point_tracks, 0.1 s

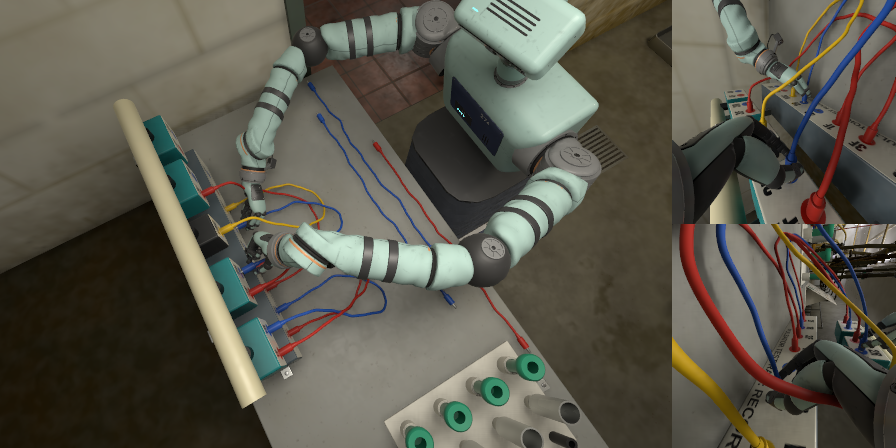R -233 -4 920, -54 63 56, 49 78 -40, 10, tips 13 23 104, 13 56 105, 6 36 59. L -170 84 726, -52 66 54, 49 75 -44, 8, tips 17 -25 104, 13 -53 106, 6 -38 53. Base. Camera 912, -2 -34 -94
0: (265.3, 189.9, 0.853)
1: (243.0, 216.8, 0.926)
2: (247.5, 225.8, 0.914)
3: (0.013, 0.023, 0.104)
4: (0.013, 0.056, 0.105)
5: (0.006, 0.036, 0.059)
10: (277.0, 225.5, 0.661)
11: (254.4, 269.5, 0.720)
12: (249.1, 258.7, 0.732)
13: (0.017, -0.025, 0.104)
14: (0.013, -0.053, 0.106)
15: (0.006, -0.038, 0.053)
base: (0.000, 0.000, 0.000)

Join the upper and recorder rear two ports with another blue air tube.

0: (270.4, 187.4, 0.855)
1: (247.6, 215.1, 0.926)
2: (251.6, 223.1, 0.916)
3: (0.013, 0.027, 0.104)
4: (0.013, 0.051, 0.105)
5: (0.005, 0.037, 0.062)
10: (284.3, 222.8, 0.664)
11: (259.7, 266.0, 0.723)
12: (255.2, 256.6, 0.734)
13: (0.013, -0.027, 0.105)
14: (0.013, -0.049, 0.106)
15: (0.005, -0.036, 0.063)
